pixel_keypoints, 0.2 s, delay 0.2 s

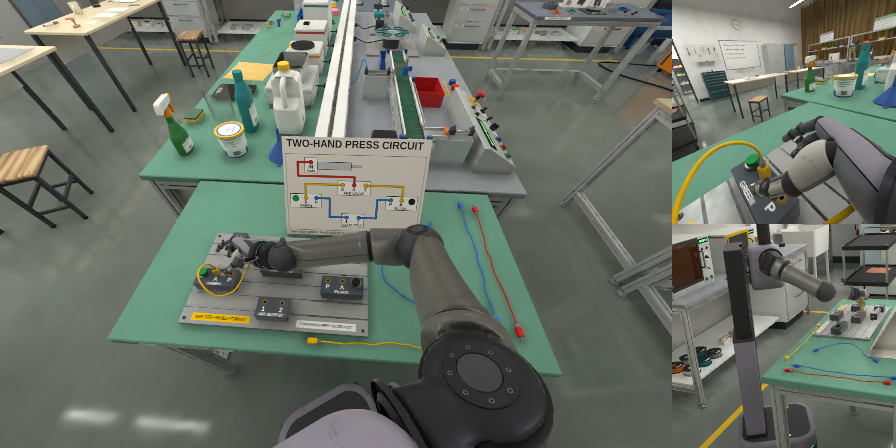R -300 96 658, -78 57 26, -39 -77 50, 43, tips 13 1 105, 13 76 105, 6 36 61, -9 34 54. Base. Camera 668, 0 -62 -79

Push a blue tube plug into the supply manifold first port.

R418478456396546445386524435t500500500i500500500m500500501r500500501 B500500500
